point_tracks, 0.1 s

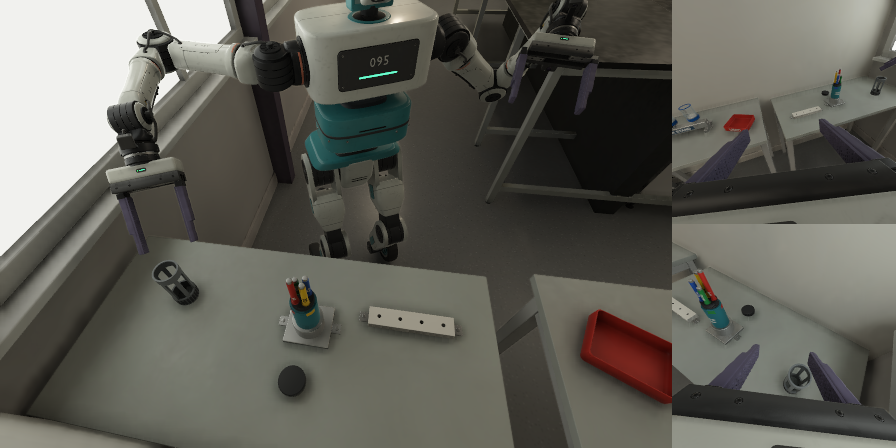R -354 38 635, 23 97 11, -96 25 -16, 90. L 481 -281 688, -33 92 -19, -93 -28 25, 128. Base. Camera 1487, -4 -63 -78
0: (150.1, 185.4, 0.621)
1: (194.0, 234.5, 0.644)
2: (139.8, 247.9, 0.626)
10: (555.4, 57.3, 0.710)
11: (510.5, 94.6, 0.706)
12: (581.6, 106.5, 0.670)
base: (0.000, 0.000, 0.000)

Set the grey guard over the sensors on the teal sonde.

0: (139.2, 186.7, 0.643)
1: (180.0, 235.7, 0.663)
2: (127.6, 246.5, 0.650)
10: (555.7, 56.8, 0.709)
11: (510.7, 94.2, 0.705)
12: (582.0, 106.1, 0.669)
